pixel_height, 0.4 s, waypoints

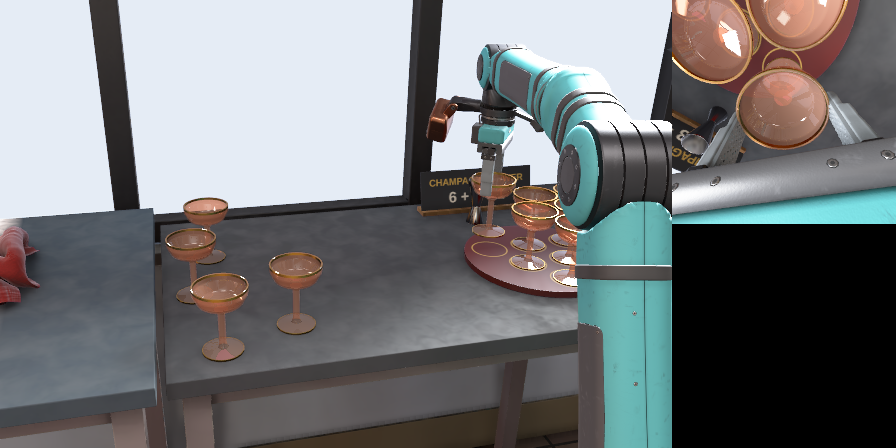R 312 442 1263, 0 100 0, -40 0 -92, 84. Camera 600, 1 39 92, 100 -1 0

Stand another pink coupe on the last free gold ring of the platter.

R492181157500500500496
